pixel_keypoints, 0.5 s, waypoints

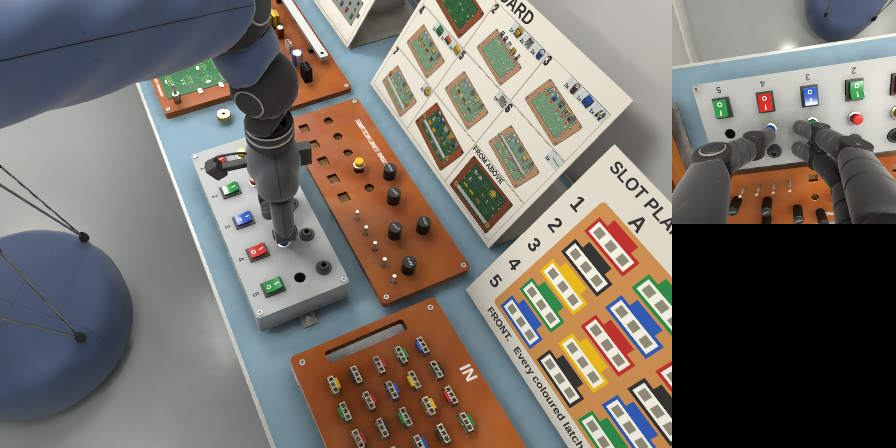R -83 -8 845, -1 56 83, -22 -81 54, 20, tips 0 -22 177, 15 20 178, -15 21 178. Base. Camera 779, 1 -56 -83

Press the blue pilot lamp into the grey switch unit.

R438422516446514513440479515t500500500i500500500m500500500
